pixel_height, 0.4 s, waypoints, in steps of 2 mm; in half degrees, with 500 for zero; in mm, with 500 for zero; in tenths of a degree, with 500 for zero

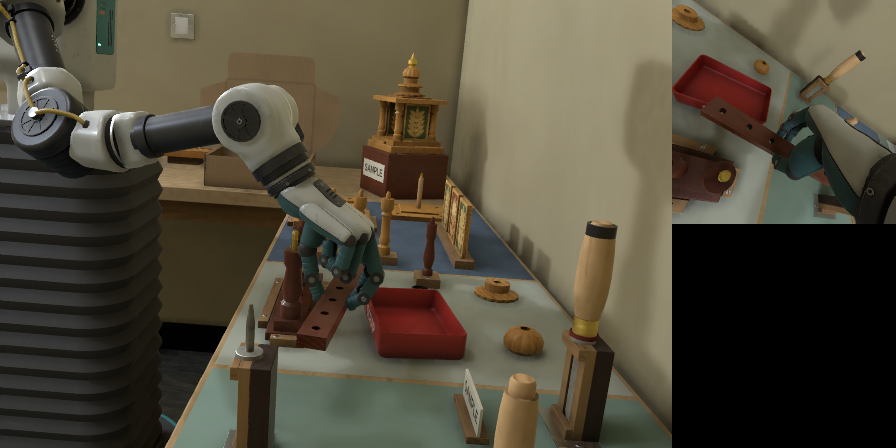R 17 250 698, 0 100 1, 98 0 -21, 25, tips 15 27 124, 24 67 125, 7 67 125, -10 43 56, -22 42 51. Base. Camera 1117, 2 23 97, 100 -7 0

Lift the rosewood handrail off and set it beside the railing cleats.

R332345401499500500485t502518495i499491498m499491497r500500500l500500500 B500500500
